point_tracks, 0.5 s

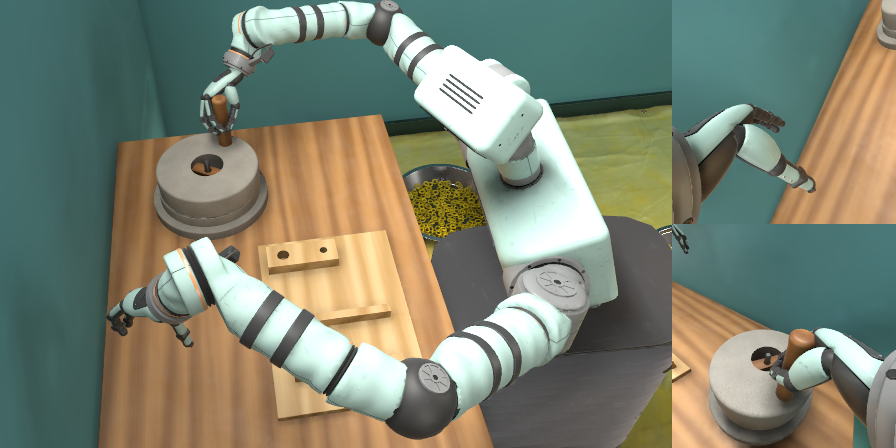R -217 -187 1353, 16 96 24, -94 22 -25, 2, tips 17 35 101, 18 44 103, 4 55 106. L -247 149 949, 0 68 74, 96 21 -19, 80, tips 13 7 104, 18 -86 105, 3 -86 105. Base. Camera 1012, 0 -67 -74
0: (211.8, 65.5, 1.324)
1: (229.9, 126.4, 1.355)
2: (219.0, 128.5, 1.350)
3: (0.017, 0.035, 0.101)
4: (0.018, 0.044, 0.103)
5: (0.004, 0.055, 0.106)
10: (137.1, 277.6, 0.861)
11: (188.6, 340.5, 0.940)
12: (122.4, 322.6, 0.959)
13: (0.013, 0.007, 0.104)
14: (0.018, -0.086, 0.105)
15: (0.003, -0.086, 0.105)
base: (0.000, 0.000, 0.000)

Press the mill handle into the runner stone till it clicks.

0: (212.0, 65.3, 1.324)
1: (233.0, 125.6, 1.358)
2: (216.2, 128.8, 1.349)
3: (0.015, 0.026, 0.102)
4: (0.020, 0.053, 0.104)
5: (0.004, 0.062, 0.105)
10: (137.3, 277.3, 0.861)
11: (188.8, 340.2, 0.940)
12: (122.5, 322.3, 0.959)
13: (0.013, 0.007, 0.105)
